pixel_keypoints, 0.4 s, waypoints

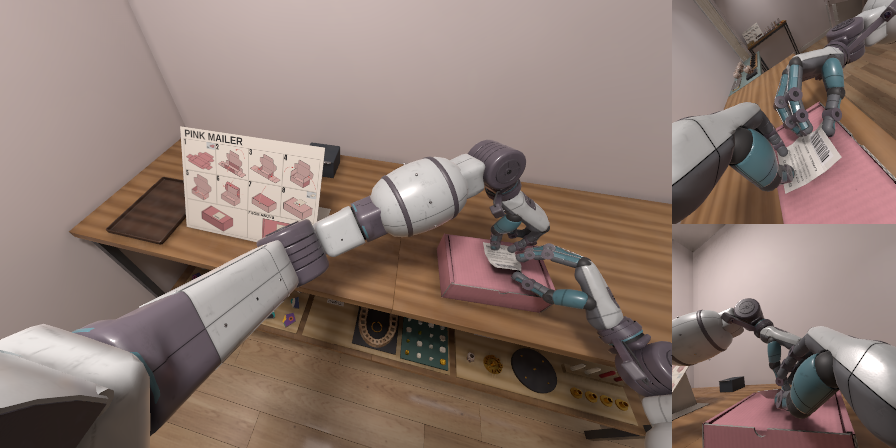R 428 99 598, -68 -19 70, 24 -97 -3, 23, tips 18 35 153, 30 78 155, 6 78 154. L 432 55 671, 1 67 75, -99 -12 12, 8, tips 22 -38 153, 23 -78 155, 9 -54 93. Base. Head 14 49. Camera 637, 0 -66 -75

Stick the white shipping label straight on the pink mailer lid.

R761596488684583490690551490t503500500i500502500m500501500 L690486512657532511672535510t500501500i499495501m500500500 B500500500
